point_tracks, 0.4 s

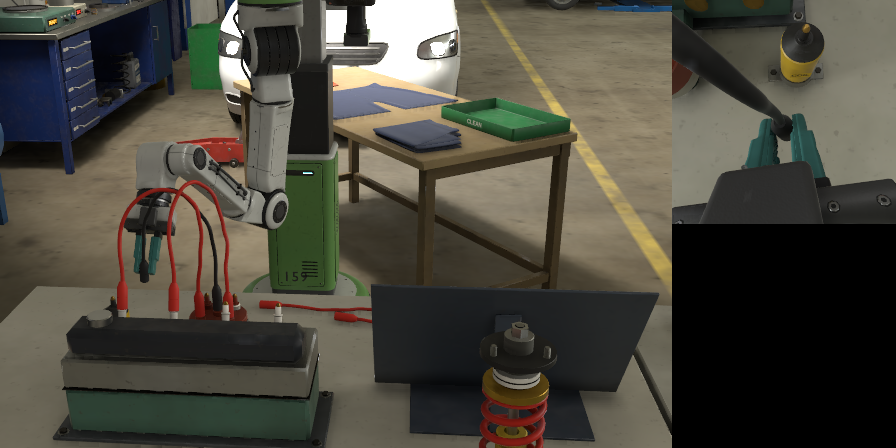R -380 87 1639, -8 97 -21, -100 -9 -5, 17. Base. Camera 1578, -1 -93 -36
0: (151.5, 208.4, 1.665)
1: (153.4, 267.6, 1.640)
2: (134.7, 266.0, 1.638)
base: (0.000, 0.000, 0.000)

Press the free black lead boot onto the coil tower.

0: (120.8, 208.8, 1.610)
1: (126.8, 267.4, 1.574)
2: (116.1, 267.9, 1.571)
